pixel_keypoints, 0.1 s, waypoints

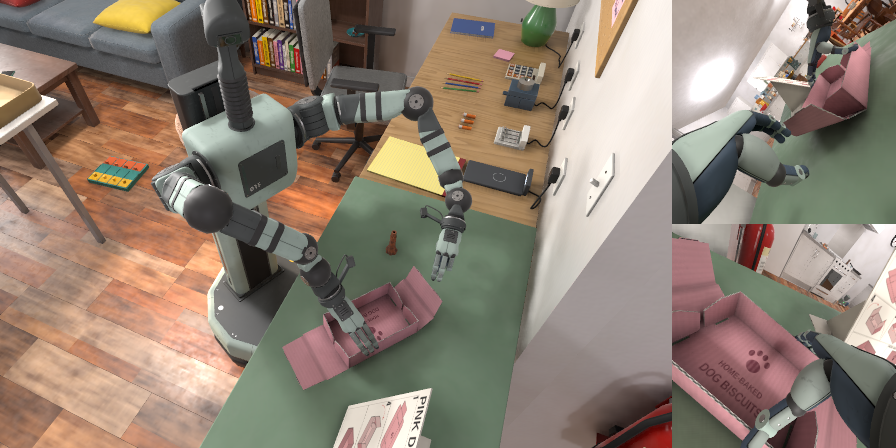R 56 251 1097, 23 50 84, 53 65 -54, 81, tips 13 -32 88, 18 111 89, 3 110 90, -11 111 88. L 266 127 1166, -15 92 35, 26 -31 92, 45, tips 12 -11 104, 19 -68 106, 5 -68 105, -8 -34 56. Base. Camera 1043, 0 -65 -76

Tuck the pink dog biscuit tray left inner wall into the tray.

R512626509510629508533675507t495504504i501490506m500498502r501498501 L607519501595576497591588491t500499500i500501500r501500500 B500500500
